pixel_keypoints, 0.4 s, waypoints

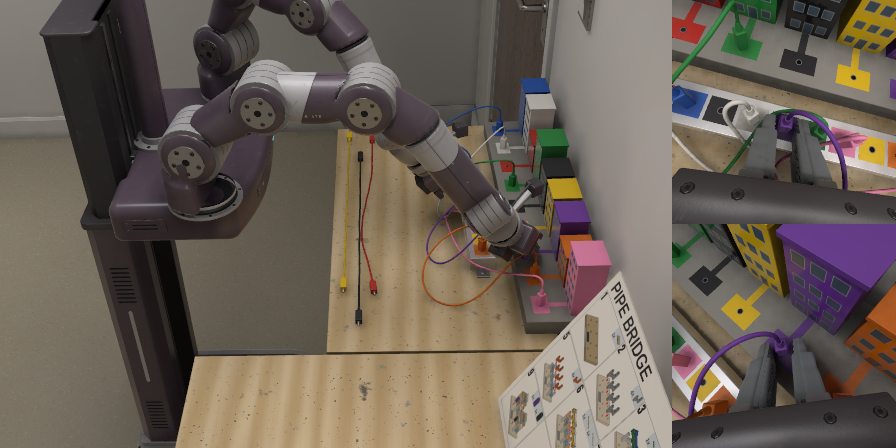R 348 44 1565, 47 28 84, 75 37 -54, 21. L 265 -48 1691, 69 55 47, 6 60 -80, 20. Base. Camera 1049, -5 -79 -61

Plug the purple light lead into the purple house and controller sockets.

R666503496678526496695536498 L591407498631467500628453497
